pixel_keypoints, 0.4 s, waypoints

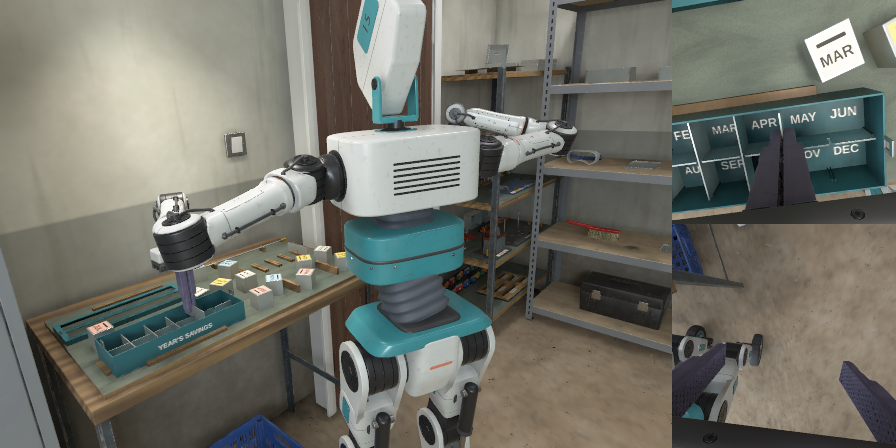R 380 -94 1422, 6 95 29, 93 -16 34, 128. L -365 205 1100, 6 96 29, 70 -24 67, 1. Base. Camera 566, -6 -95 -29

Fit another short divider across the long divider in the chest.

R616400500 L347556501357621498352624503 B500500500
